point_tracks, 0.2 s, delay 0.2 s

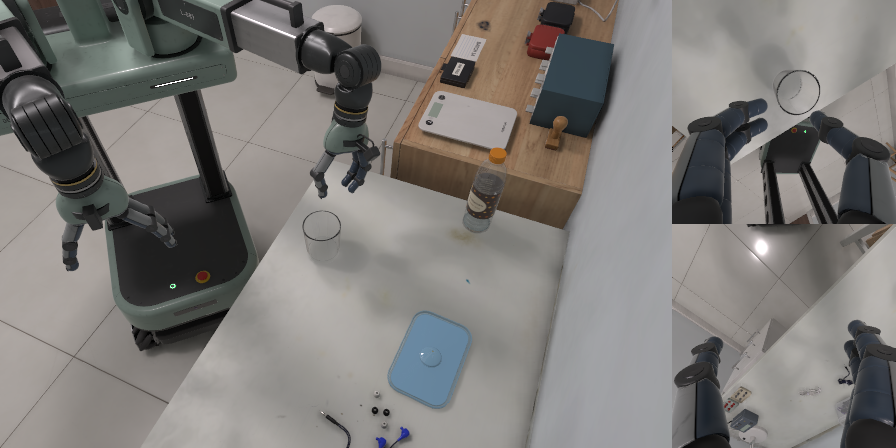R -335 38 778, 2 62 78, 93 -29 21, 126, tips 0 -75 146, 12 74 147, -12 74 147. L 5 -75 980, -12 75 65, -82 29 -50, 44, tips 0 36 146, 12 -25 147, -12 -25 147. Camera 897, -2 -62 -78
0: (89.1, 195.9, 0.684)
1: (70.8, 261.5, 0.763)
2: (167.1, 233.5, 0.793)
3: (0.000, -0.075, 0.146)
4: (0.012, 0.074, 0.147)
5: (-0.012, 0.074, 0.147)
10: (346.2, 131.6, 0.902)
11: (324.1, 189.1, 0.964)
12: (350.9, 180.7, 0.995)
13: (0.000, 0.036, 0.146)
14: (0.012, -0.025, 0.147)
15: (-0.012, -0.025, 0.147)

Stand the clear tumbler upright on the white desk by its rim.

0: (88.9, 195.9, 0.684)
1: (70.7, 261.5, 0.763)
2: (166.9, 233.5, 0.793)
10: (346.3, 149.9, 0.935)
11: (327.3, 204.8, 0.995)
12: (346.8, 198.2, 1.022)
13: (0.000, 0.025, 0.145)
14: (0.012, -0.023, 0.146)
15: (-0.012, -0.023, 0.146)
